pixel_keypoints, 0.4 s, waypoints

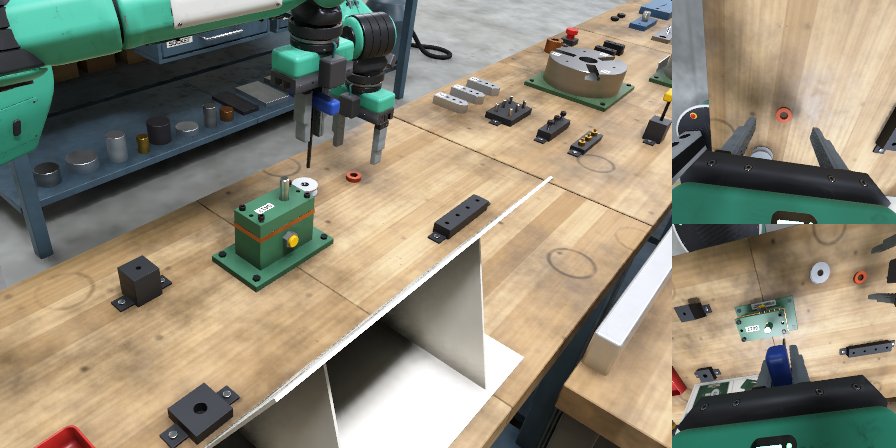R -37 -134 824, -7 81 58, 67 -39 64, 17. L 38 -141 1083, -7 81 58, 75 43 -51, 80. Camera 580, 7 -81 -58

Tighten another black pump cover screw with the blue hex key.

R473231505469360510468351501 L526294500
